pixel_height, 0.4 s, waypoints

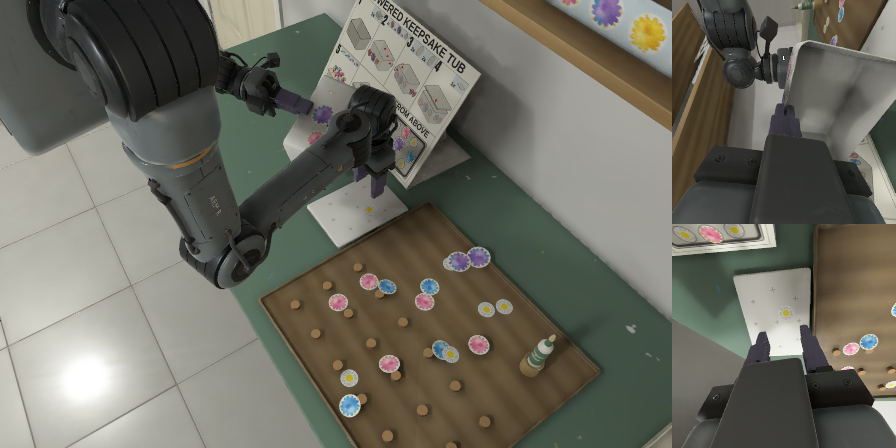R 57 820 706, 1 100 5, 61 3 -79, 45. L -70 702 803, 88 5 -48, 9 96 27, 2. Base. Camera 923, -1 81 59, 100 1 0

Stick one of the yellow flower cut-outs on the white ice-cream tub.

R370192063494465500500 L305107220500500500499 B500500500
